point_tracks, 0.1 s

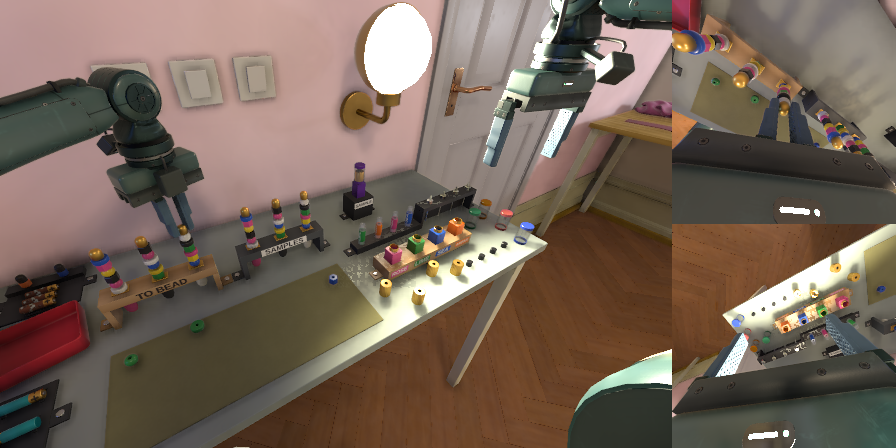R 303 -115 456, 0 81 59, -96 18 -24, 110. L -269 3 483, 0 81 59, 59 -48 65, 15. Base. Camera 1208, 0 -81 -59
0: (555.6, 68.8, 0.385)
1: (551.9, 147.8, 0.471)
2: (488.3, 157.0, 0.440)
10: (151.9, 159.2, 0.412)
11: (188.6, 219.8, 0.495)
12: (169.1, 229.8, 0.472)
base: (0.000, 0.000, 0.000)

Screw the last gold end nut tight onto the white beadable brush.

0: (555.3, 68.9, 0.385)
1: (551.7, 147.9, 0.472)
2: (488.1, 157.1, 0.441)
10: (152.1, 161.1, 0.413)
11: (185.9, 224.4, 0.488)
12: (173.1, 227.4, 0.481)
